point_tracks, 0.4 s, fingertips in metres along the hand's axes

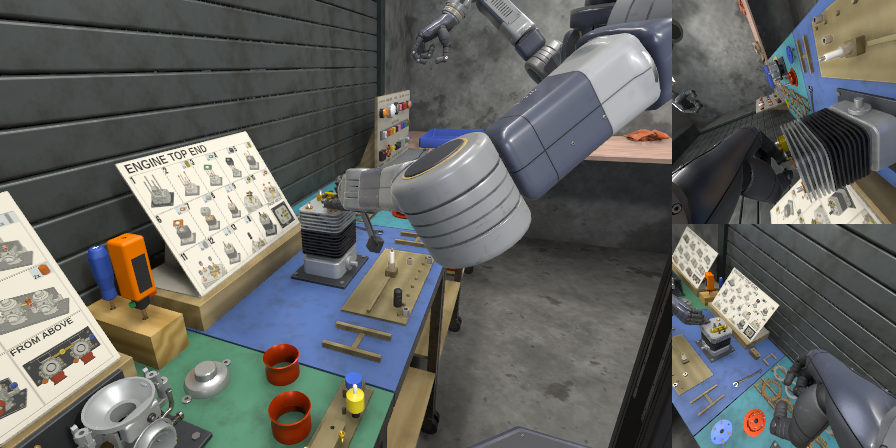R 270 -452 1079, 3 98 20, -100 1 9, 12, tips 17 28 106, 18 66 108, 7 44 74, -10 41 66, -21 39 59. L -14 -46 850, -68 14 72, -66 30 -69, 0, tips 16 -42 121, 16 -56 125, 7 -45 63, -10 -43 56, -22 -42 51. Base. Camera 457, -4 -93 -37
0: (430.7, 18.9, 1.055)
1: (435.4, 64.4, 1.077)
2: (423.9, 64.9, 1.080)
3 thumb: (0.017, 0.028, 0.106)
4 index: (0.018, 0.066, 0.108)
5 middle: (0.007, 0.044, 0.074)
6 ring: (-0.010, 0.041, 0.066)
7 little: (-0.021, 0.039, 0.059)
10: (368.5, 191.9, 0.764)
11: (325.7, 203.6, 0.843)
12: (331.7, 201.3, 0.857)
13 thumb: (0.016, -0.042, 0.121)
14 index: (0.016, -0.056, 0.125)
15 middle: (0.007, -0.045, 0.063)
16 ring: (-0.010, -0.043, 0.056)
17 little: (-0.022, -0.042, 0.051)
base: (0.000, 0.000, 0.000)

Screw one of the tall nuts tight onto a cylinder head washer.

0: (431.7, 18.3, 1.053)
1: (436.3, 63.9, 1.075)
2: (424.7, 64.4, 1.078)
3 thumb: (0.018, 0.027, 0.107)
4 index: (0.017, 0.067, 0.108)
10: (369.4, 191.3, 0.762)
11: (326.5, 203.2, 0.842)
12: (332.5, 200.8, 0.855)
13 thumb: (0.021, -0.073, 0.103)
14 index: (0.025, -0.017, 0.100)
16 ring: (-0.011, -0.043, 0.056)
